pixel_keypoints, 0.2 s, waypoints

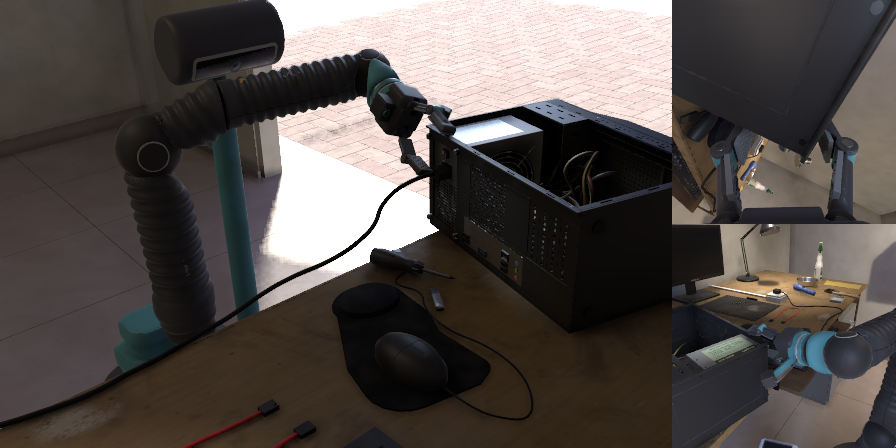R 145 -111 1092, 39 62 -68, 39 -78 -49, 62. Camera 546, -6 -89 -45

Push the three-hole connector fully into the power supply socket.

R563329500584431505614354499
